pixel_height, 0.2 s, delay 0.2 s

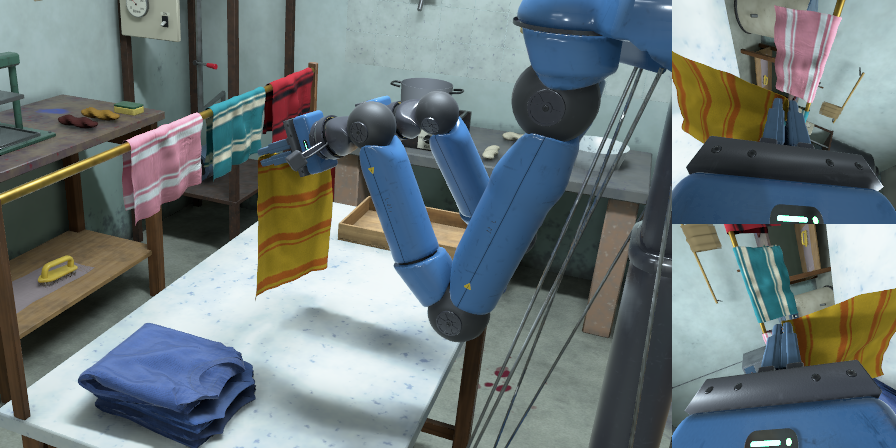R 22 401 1385, -76 36 55, 29 93 -21, 2. L -96 399 1224, -74 42 53, -34 -91 24, 8. Base. Camera 759, 2 39 92, 100 -5 0

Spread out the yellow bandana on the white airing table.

R321134350496484495499 L265159350497484496497 B500500500
